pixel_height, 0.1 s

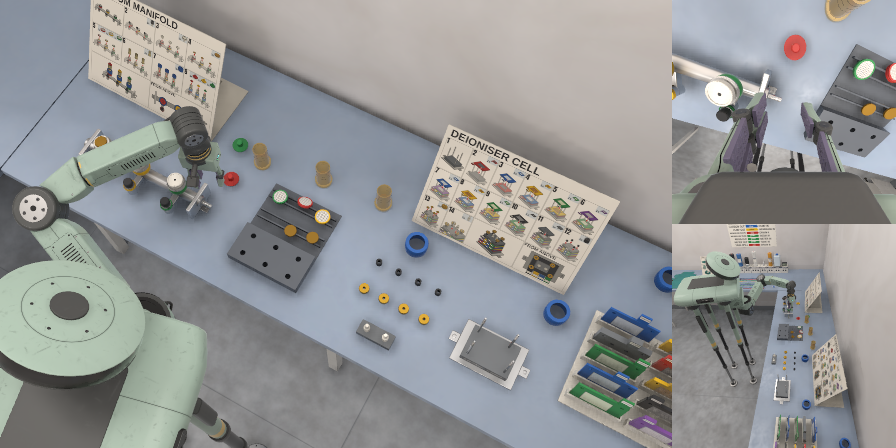R -344 1627 827, 0 100 0, 99 0 -15, 44. Base. Camera 1771, -2 92 40, 100 2 0

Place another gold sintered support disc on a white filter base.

R228187136500510500500 B500500500
